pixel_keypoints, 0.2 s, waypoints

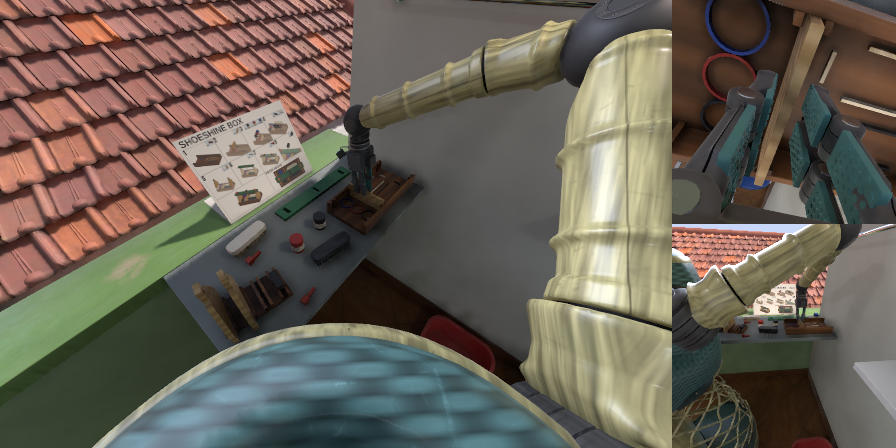R 98 -134 813, 14 73 66, 64 -58 50, 22. Base. Camera 609, 0 -66 -75

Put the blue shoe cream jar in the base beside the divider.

R523393489 B500500500
